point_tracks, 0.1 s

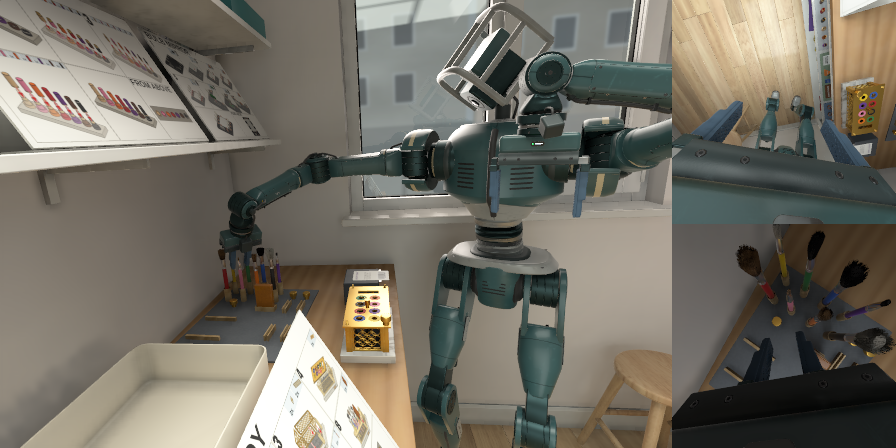R -292 118 1061, -19 81 56, 81 -20 56, 33. L 336 -29 593, 6 97 24, -84 -8 54, 110. Base. Camera 517, -6 -97 -24
0: (240.4, 230.4, 0.994)
1: (230.3, 264.1, 1.046)
2: (247.1, 259.6, 1.075)
10: (538.4, 133.4, 0.564)
11: (491.5, 204.2, 0.628)
12: (579.3, 208.4, 0.558)
base: (0.000, 0.000, 0.000)

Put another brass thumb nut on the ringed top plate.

0: (236.7, 235.2, 1.018)
1: (224.4, 268.2, 1.064)
2: (239.9, 263.0, 1.100)
10: (538.2, 133.4, 0.564)
11: (491.4, 204.1, 0.628)
12: (579.2, 208.4, 0.558)
